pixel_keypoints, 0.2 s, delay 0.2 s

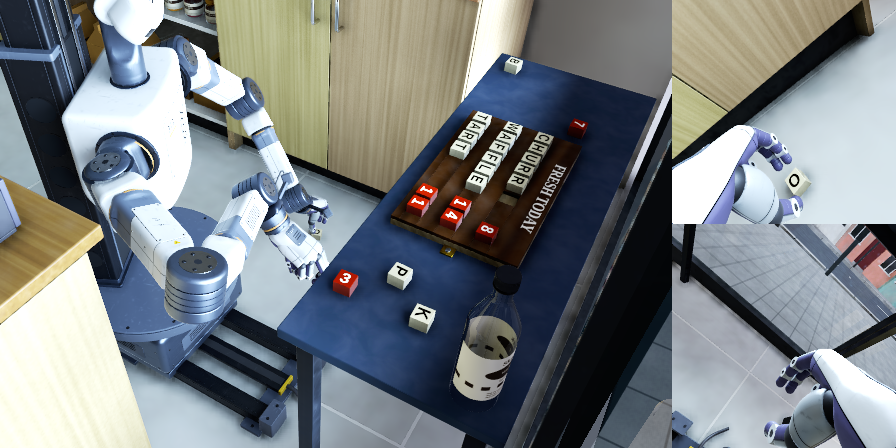R -67 105 1465, -3 72 69, 90 32 -30, 42, tips 15 18 125, 24 75 125, 6 76 125, -10 40 66, -21 39 59. L -58 2 2164, -1 70 72, -48 63 -61, 39, tips 15 -20 125, 23 -74 125, 6 -74 126, -10 -40 66, -21 -39 59. Base. Camera 1588, 3 -72 -69

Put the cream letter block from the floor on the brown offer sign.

R468512500455563501482579499t500500500i500500500m500500500r500500500l500500500 L481457516478505515482490514t500500500i500500500m500500500r500500500l500500500 B500500500
